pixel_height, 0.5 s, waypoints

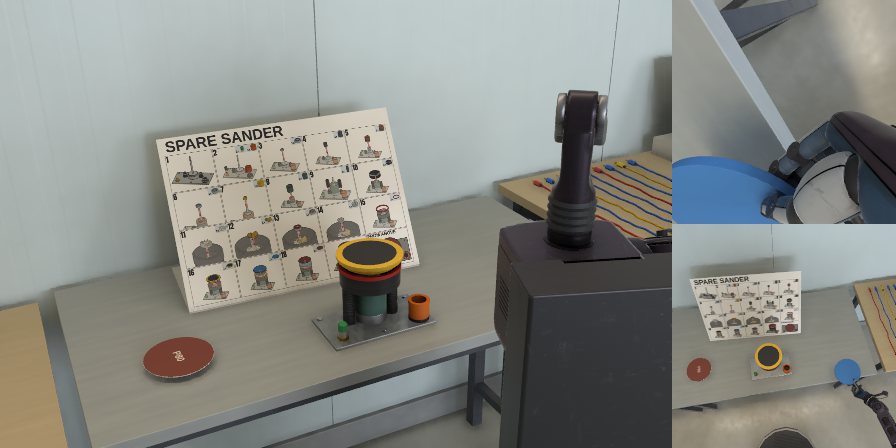R 551 880 1555, -70 3 72, 2 100 -3, 4, tips 12 29 105, 21 45 106, 5 47 105, -9 35 47, -19 35 43. Base. Camera 952, -1 42 91, 100 4 0

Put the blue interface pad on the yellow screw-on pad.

R611231216495461493496t504523490i496488495m499491495r500500500l500500500 B500500500
